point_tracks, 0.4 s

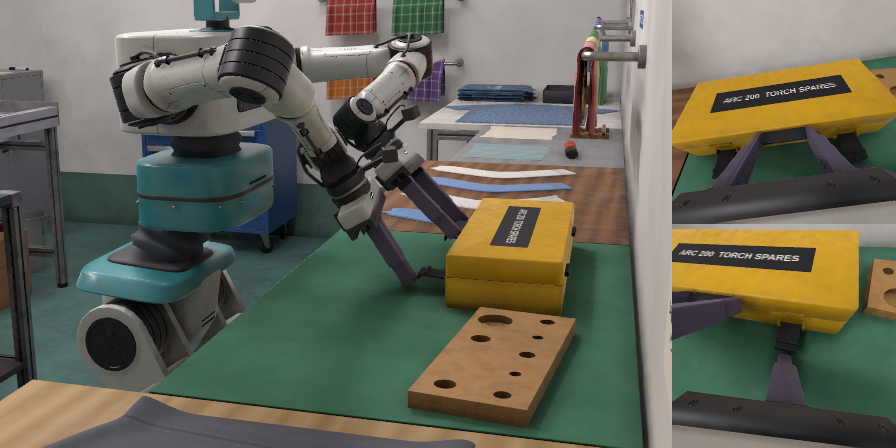R 118 87 1539, 53 80 26, -16 40 -90, 0. L 210 0 1632, 69 73 -3, -28 23 -93, 80. Base. Camera 1265, -1 -97 -23
0: (368.3, 217.0, 1.507)
1: (406.9, 272.6, 1.548)
2: (405.7, 278.1, 1.530)
10: (407.5, 173.8, 1.635)
11: (450.0, 229.9, 1.585)
12: (458.9, 217.0, 1.679)
base: (0.000, 0.000, 0.000)

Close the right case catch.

0: (371.8, 217.1, 1.505)
1: (410.4, 272.3, 1.547)
2: (409.1, 278.8, 1.526)
10: (407.9, 174.5, 1.635)
11: (450.4, 230.6, 1.588)
12: (459.0, 217.9, 1.677)
